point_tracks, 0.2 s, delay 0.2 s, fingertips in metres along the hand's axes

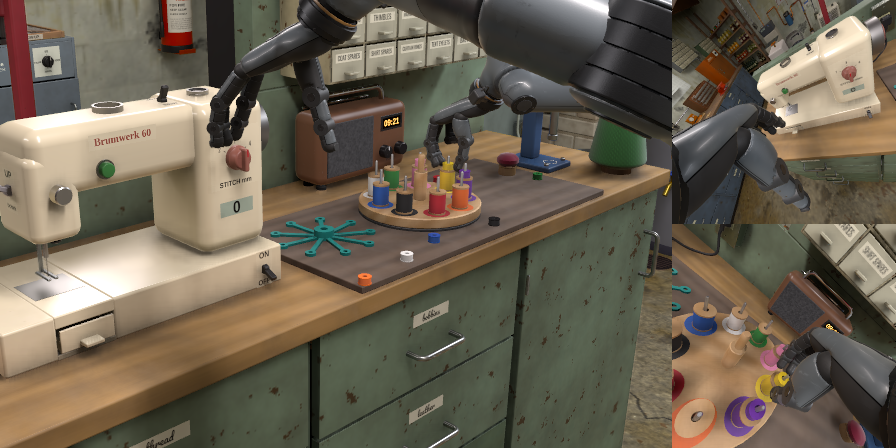R 209 -117 1653, -3 93 36, -72 -27 64, 29, tips 16 24 123, 26 69 125, 6 70 125, -13 40 62. L -64 -98 990, -1 94 34, 95 12 -29, 96, tips 17 13 122, 29 -106 123, 6 -107 125, -18 -107 121. Camera 538, 1 -94 -34
0: (451.7, 97.3, 1.609)
1: (457.4, 163.3, 1.637)
2: (436.4, 157.4, 1.668)
3 thumb: (0.016, 0.024, 0.123)
4 index: (0.026, 0.069, 0.125)
5 middle: (0.006, 0.070, 0.125)
6 ring: (-0.013, 0.040, 0.062)
10: (277.0, 26.3, 0.949)
11: (326.9, 139.8, 0.973)
12: (230.4, 130.6, 1.006)
13 thumb: (0.017, 0.013, 0.122)
14 index: (0.029, -0.106, 0.123)
15 middle: (0.006, -0.107, 0.125)
16 ring: (-0.018, -0.107, 0.121)

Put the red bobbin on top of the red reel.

0: (452.0, 81.5, 1.610)
1: (457.9, 147.8, 1.637)
2: (436.5, 142.2, 1.669)
3 thumb: (0.017, 0.024, 0.123)
4 index: (0.025, 0.070, 0.125)
6 ring: (-0.013, 0.041, 0.066)
10: (277.0, 26.3, 0.949)
11: (326.9, 139.8, 0.973)
12: (230.4, 130.6, 1.007)
